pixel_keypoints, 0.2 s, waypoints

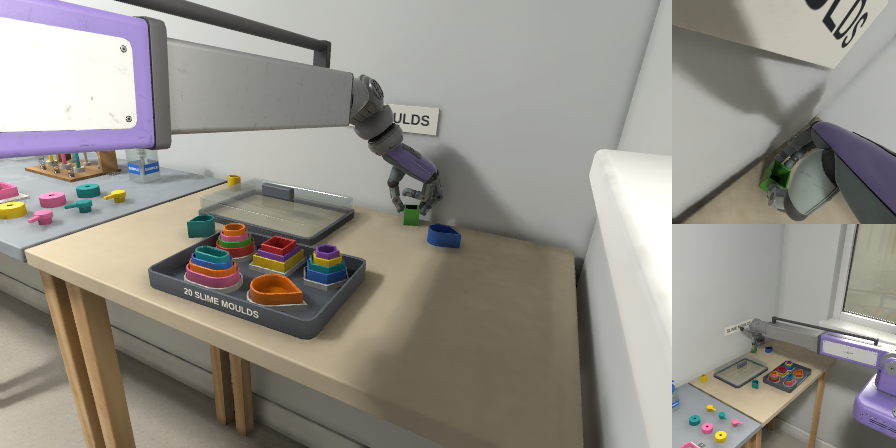R 150 -35 791, -2 88 48, 99 7 -10, 28, tips 15 26 122, 24 68 123, 6 69 123, -8 31 78, -18 32 70. Base. Camera 293, 3 -93 -37

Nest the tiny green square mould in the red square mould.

R582383499567471498582472500t500503500i500499500m500497500r500500500l500500500
